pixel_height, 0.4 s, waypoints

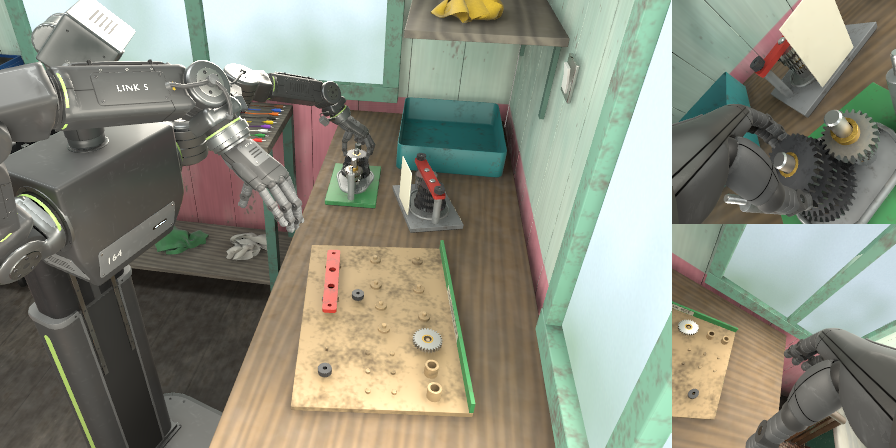R -99 466 700, 0 100 0, 89 0 -46, 81, tips 13 -10 103, 18 89 104, 3 90 105, -11 90 102, -24 88 86. L 66 784 1488, 0 100 0, -99 0 14, 53, tips 12 -6 105, 19 -72 105, 6 -72 105, -9 -36 47, -18 -35 43. Base. Camera 883, 0 57 82, 100 0 0

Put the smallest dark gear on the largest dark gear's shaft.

R269209416 L356154096500500500484t501484499i500506500m500508499r500501499l500500500 B500500500
